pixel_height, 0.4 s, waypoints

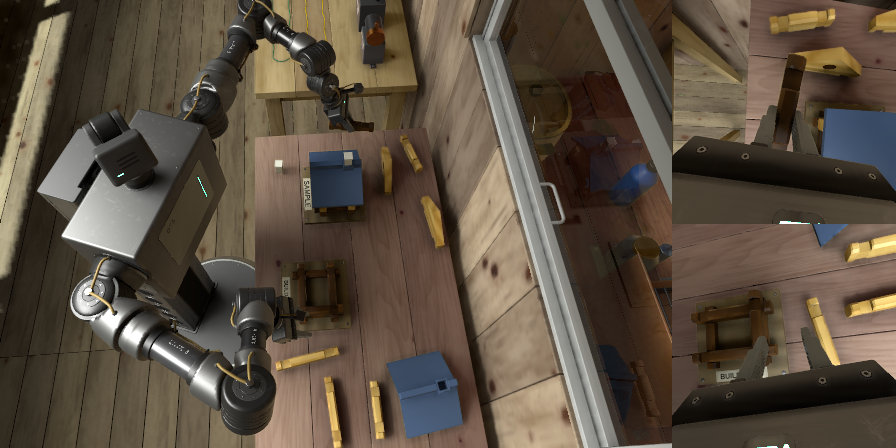R -71 1311 344, 55 83 8, 15 0 -99, 47. L 60 1287 998, 42 91 -3, -7 0 -100, 22. Base. Camera 1428, 1 90 44, 100 -1 0

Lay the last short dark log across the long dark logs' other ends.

R296356075499488507500 L365124248501497501478 B500500500
